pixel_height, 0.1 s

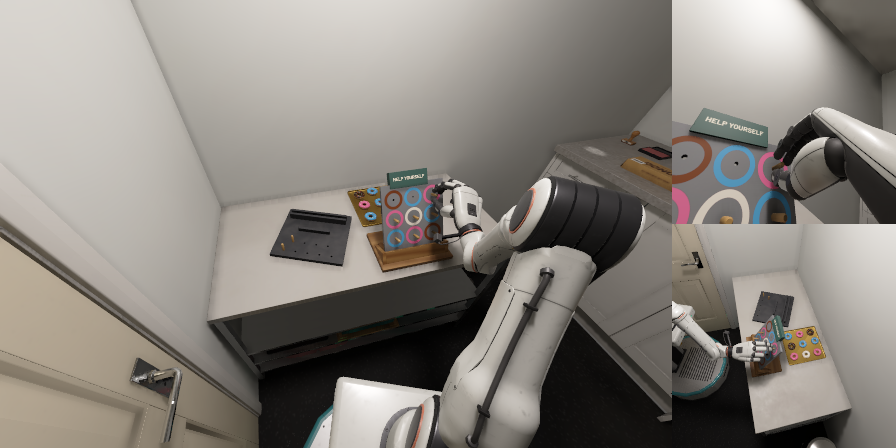R 372 559 712, -19 49 85, 27 -81 52, 16, tips 21 48 176, 34 85 178, 9 85 178, -14 57 94, -30 56 83. Base. Head 8 45. Camera 799, 0 70 71, 100 0 0

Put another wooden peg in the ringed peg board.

R439196247500500500501t500500500i500501500m499499499r500500500l500500501 B500500500
